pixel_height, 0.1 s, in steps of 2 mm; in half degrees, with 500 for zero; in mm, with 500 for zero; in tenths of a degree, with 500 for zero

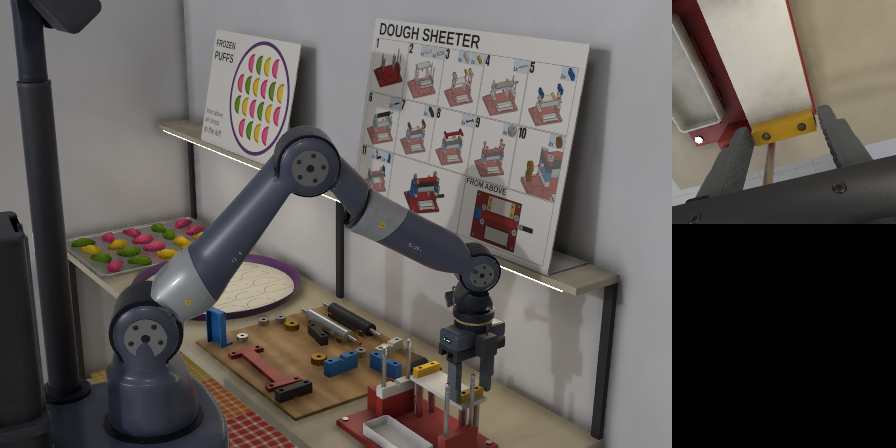R 231 756 1422, 0 100 0, 82 0 57, 59. Base. Camera 1669, 0 31 95, 100 0 0

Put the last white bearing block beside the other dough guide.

R469385459 B500500500
